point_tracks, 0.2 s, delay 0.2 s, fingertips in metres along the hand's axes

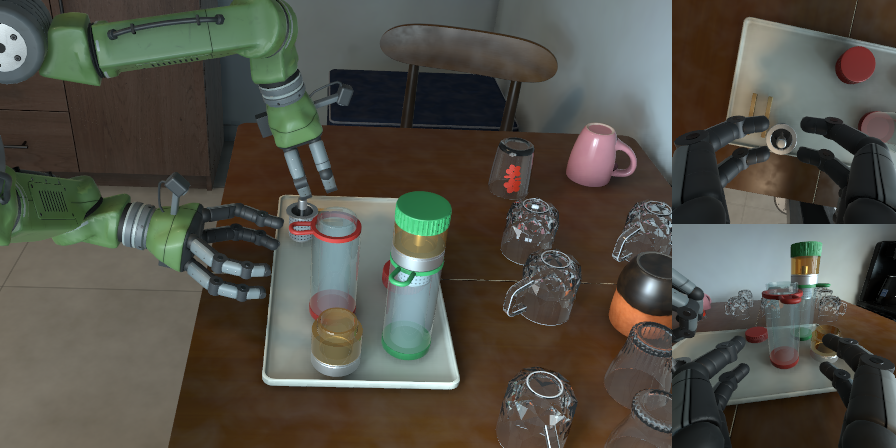R -93 41 946, 97 23 4, -10 56 -83, 86, tips 18 -51 147, 18 51 147, -18 51 147, -18 -51 147. L -29 -59 1081, 26 77 58, 18 55 -81, 30, tips 19 23 131, 18 -23 131, -18 -23 130, -18 22 131. Base. Camera 656, 4 -83 -56
0: (172.7, 232.8, 0.941)
1: (270.4, 231.2, 0.990)
2: (255.9, 279.7, 0.902)
3 thumb: (0.018, -0.051, 0.147)
4 index: (0.018, 0.051, 0.147)
5 middle: (-0.018, 0.051, 0.147)
6 ring: (-0.018, -0.051, 0.147)
10: (290.9, 113.6, 1.011)
11: (317.9, 191.7, 1.061)
12: (312.4, 174.5, 1.101)
13 thumb: (0.019, 0.023, 0.131)
14 index: (0.018, -0.023, 0.131)
15 middle: (-0.018, -0.023, 0.130)
16 ring: (-0.018, 0.022, 0.131)
base: (0.000, 0.000, 0.000)

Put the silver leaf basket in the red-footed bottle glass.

0: (172.8, 233.0, 0.941)
1: (270.6, 231.3, 0.990)
2: (256.0, 279.9, 0.902)
3 thumb: (0.018, -0.052, 0.147)
4 index: (0.018, 0.052, 0.147)
5 middle: (-0.018, 0.052, 0.147)
6 ring: (-0.018, -0.052, 0.147)
10: (290.0, 121.5, 1.021)
11: (317.3, 198.1, 1.072)
12: (311.9, 180.8, 1.112)
13 thumb: (0.019, 0.023, 0.130)
16 ring: (-0.018, 0.023, 0.131)
